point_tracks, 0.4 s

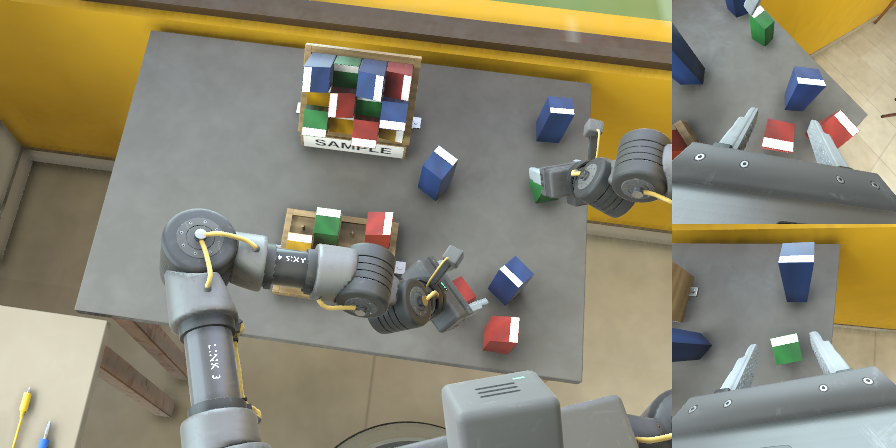R 391 -96 1405, -10 -20 98, 98 -17 6, 70. L 215 101 1315, 60 -9 80, 54 78 -32, 70. Base. Camera 1366, 0 -37 -93
0: (582.6, 178.6, 1.288)
1: (530.7, 173.4, 1.402)
2: (579.8, 164.8, 1.408)
10: (428.0, 295.7, 1.219)
11: (480.7, 306.1, 1.301)
12: (448.8, 262.2, 1.329)
base: (0.000, 0.000, 0.000)

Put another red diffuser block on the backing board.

0: (582.3, 178.5, 1.288)
1: (530.6, 173.3, 1.402)
2: (579.6, 164.7, 1.408)
10: (424.2, 304.2, 1.261)
11: (473.9, 311.2, 1.343)
12: (446.2, 272.6, 1.368)
